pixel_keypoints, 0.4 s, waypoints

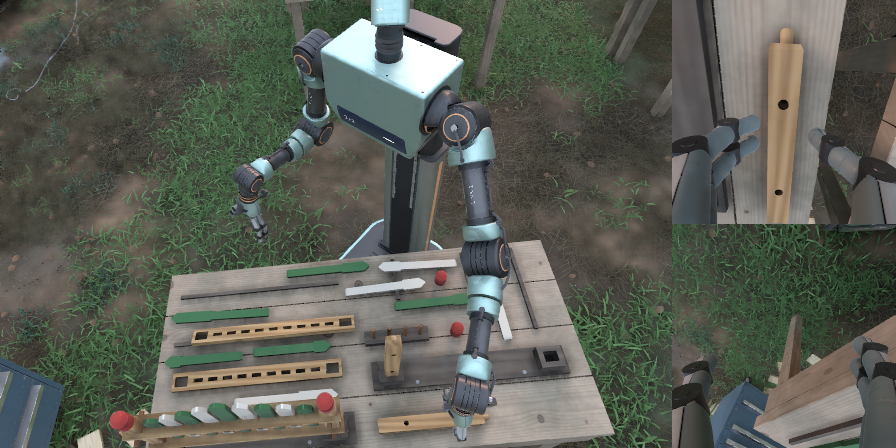R -305 5 1557, -16 61 78, 77 57 -28, 126, tips 0 -75 146, 12 74 147, -12 74 147. L 303 495 1156, 7 56 83, 7 82 -56, 46, tips 0 32 146, 12 -31 146, -12 -32 147. Base. Camera 1323, -8 -56 -82

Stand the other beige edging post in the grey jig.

R412467500397483500427519500 L621772517617810514611765517t500501500i500498501m500499500 B500500500
